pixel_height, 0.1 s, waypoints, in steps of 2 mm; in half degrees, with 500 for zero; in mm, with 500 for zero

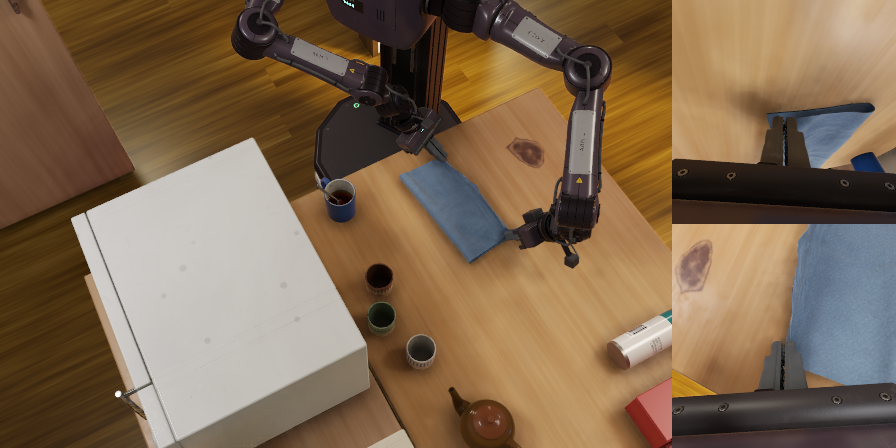R 168 1608 1013, 59 77 -26, -60 19 -78, 2. L 320 1609 788, -49 82 29, -78 -27 -56, 2. Camera 2353, -5 89 46, 100 6 0

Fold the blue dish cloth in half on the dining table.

R441154372500501499502 L512233372500500500501
